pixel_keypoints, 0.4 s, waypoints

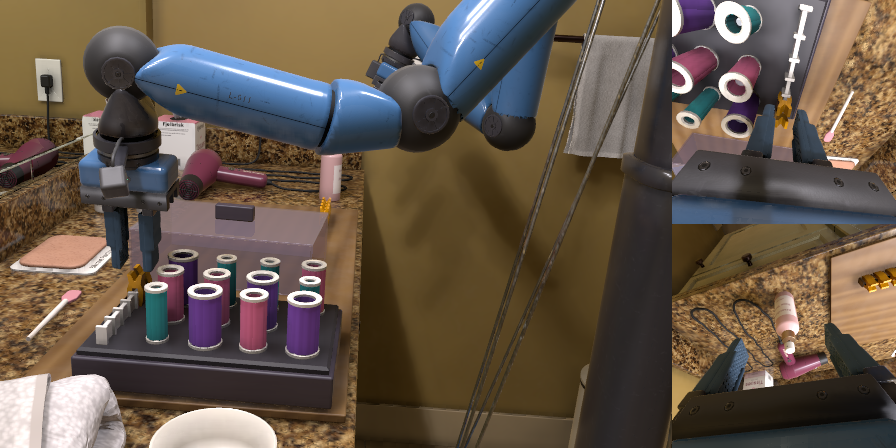R 71 -236 1478, -44 84 32, -16 28 -95, 94. L -233 37 782, -8 89 45, -99 -10 3, 25. Base. Camera 399, 6 -95 -29

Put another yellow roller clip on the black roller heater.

R556265500 L338330567314463561356473562 B500500500
